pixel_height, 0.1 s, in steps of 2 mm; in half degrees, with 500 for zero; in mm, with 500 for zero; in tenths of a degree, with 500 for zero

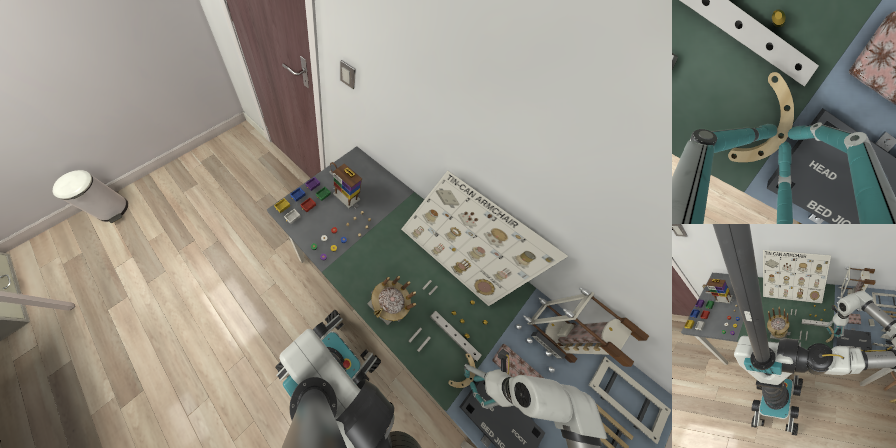R 442 939 -99, 0 100 1, 72 1 -70, 13, tips 0 -16 200, 9 7 199, -10 7 199. Base. Camera 1773, 0 89 45, 100 1 0

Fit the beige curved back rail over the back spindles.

R473363435499478500487t500507497i498495498m503495499 B500500500
